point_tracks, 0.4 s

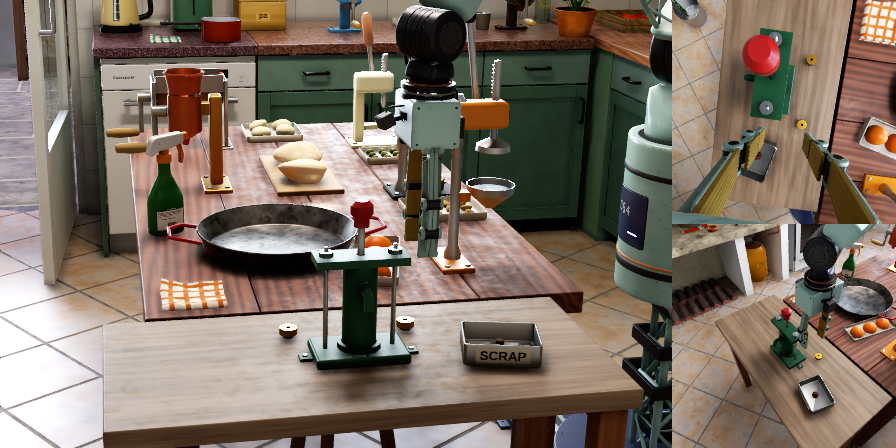R 144 19 1892, -2 95 31, -19 -31 93, 74. Camera 1562, 1 -95 -31
0: (423.4, 165.6, 1.855)
1: (427.5, 243.3, 1.848)
2: (412.7, 225.6, 1.936)

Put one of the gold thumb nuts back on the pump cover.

0: (414.8, 211.6, 1.924)
1: (417.0, 283.5, 1.932)
2: (407.5, 270.6, 1.992)
